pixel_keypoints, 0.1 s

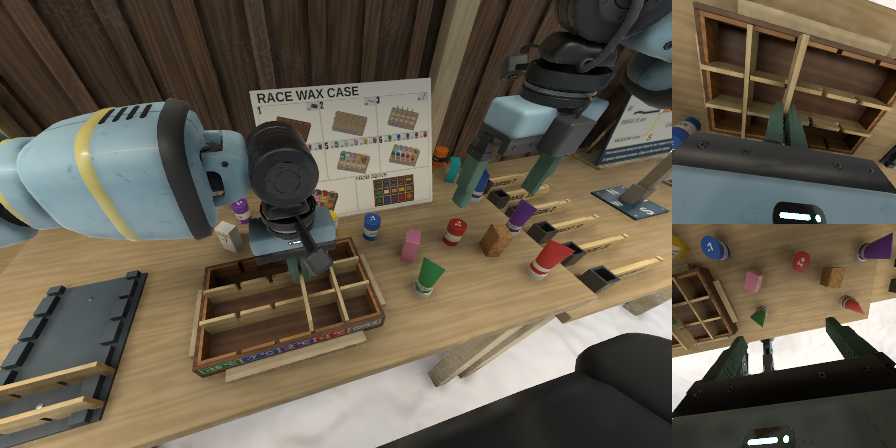R 231 -49 344, 0 71 71, 96 -19 19, 110. L -59 84 406, 0 71 70, -96 19 -19, 5. Base. Head -16 45. Camera 425, 0 -71 -71

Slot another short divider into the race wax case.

R712314500 L456505523459580520470576518 B500500500
